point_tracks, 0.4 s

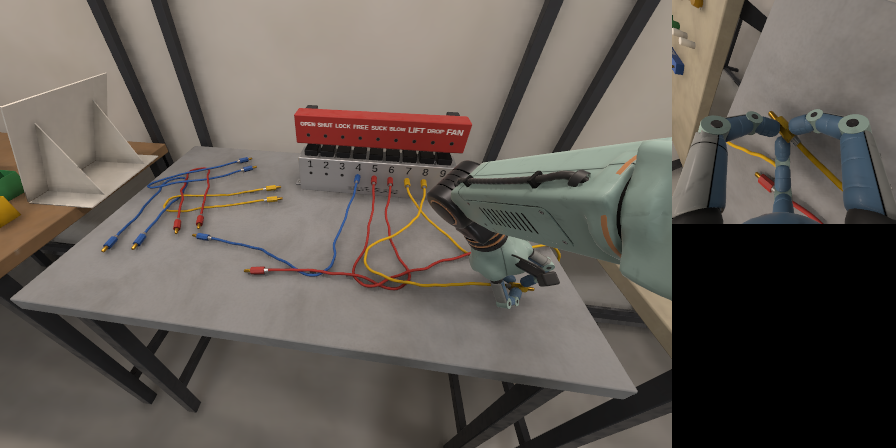R 340 118 509, 63 64 45, -77 41 49, 14, tips 0 -14 131, 14 6 131, -14 6 132. Base. Camera 1318, 0 -75 -66
0: (494.1, 247.8, 0.455)
1: (527.7, 283.4, 0.501)
2: (507.7, 288.9, 0.518)
3: (0.000, -0.014, 0.131)
4: (0.014, 0.006, 0.131)
5: (-0.014, 0.006, 0.132)
base: (0.000, 0.000, 0.000)

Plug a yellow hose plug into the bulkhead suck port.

0: (486.2, 236.9, 0.438)
1: (514.7, 270.6, 0.496)
2: (503.5, 275.2, 0.504)
3: (0.000, -0.007, 0.126)
4: (-0.001, 0.000, 0.120)
5: (0.001, 0.000, 0.120)
